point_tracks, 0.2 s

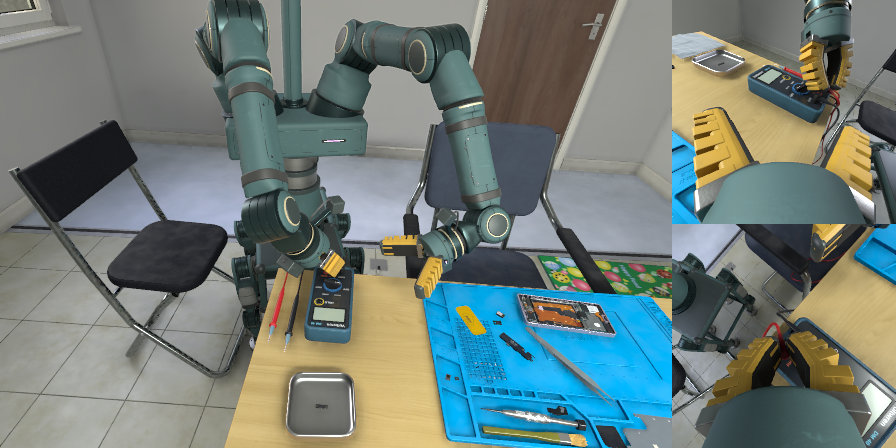R -15 71 724, 41 42 81, 70 42 -57, 8. L 113 84 703, -89 43 -15, -38 -53 75, 87. Camera 1272, 4 -83 -56
0: (295.4, 235.9, 0.627)
1: (321.8, 257.2, 0.732)
2: (332.0, 264.2, 0.716)
10: (451.7, 240.2, 0.720)
11: (382.6, 251.5, 0.743)
12: (411.9, 287.9, 0.662)

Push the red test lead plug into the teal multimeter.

0: (294.9, 237.6, 0.629)
1: (321.4, 258.7, 0.734)
2: (331.4, 265.6, 0.718)
10: (451.7, 240.3, 0.720)
11: (382.6, 251.7, 0.743)
12: (411.9, 288.0, 0.662)
